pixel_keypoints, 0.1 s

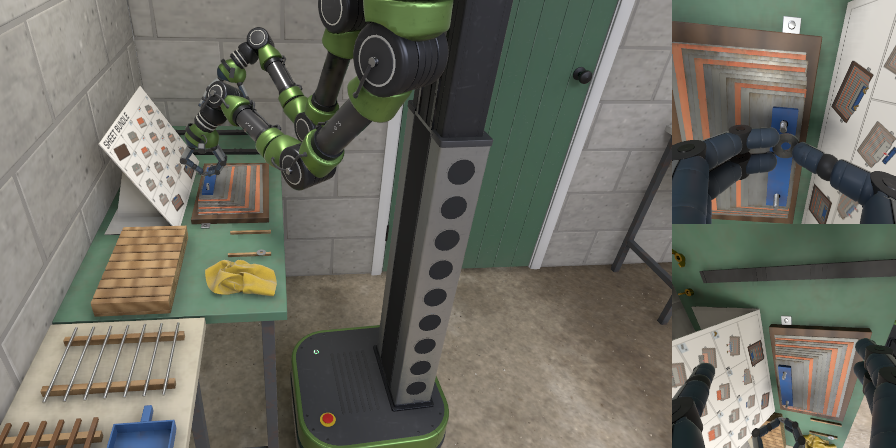R -359 -375 1594, -25 92 31, 95 16 27, 126, tips 0 -75 145, 12 74 147, -12 74 146. L -372 -143 1407, -5 83 55, -99 2 -12, 11, tips 0 16 129, 12 -12 131, -12 -13 131. Base. Camera 1583, 5 -83 -56

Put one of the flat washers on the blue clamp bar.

R396271500t500500500i500501499m500500500 L366367500367425501374425500t500496498i500503498m500503499 B500500500
